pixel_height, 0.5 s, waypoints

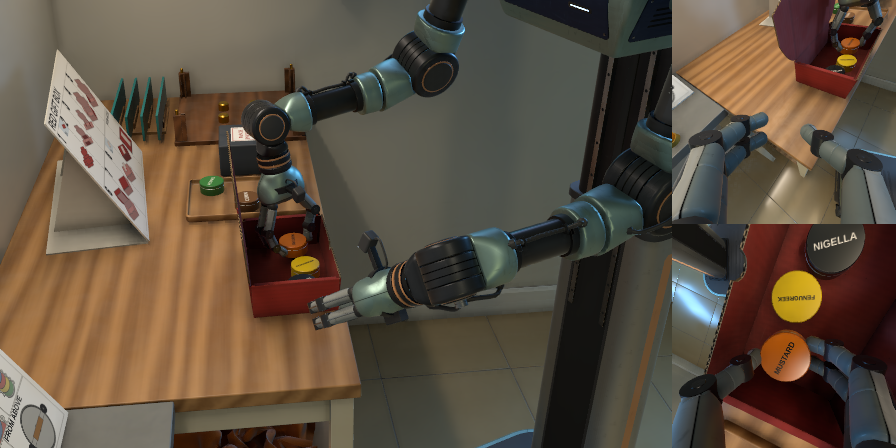R -78 792 1316, 19 98 -6, -81 12 -58, 44, tips 0 -30 145, 12 30 146, -12 31 146. L -1 689 956, -59 62 52, 74 17 65, 34, tips 0 26 146, 12 -25 147, -12 -25 147. Base. Camera 834, 0 50 87, 100 0 0

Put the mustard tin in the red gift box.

R293247025500500500485t500515496i500486497m500487497 L334308144500500500501t500500500i500500500m500499500 B500500500
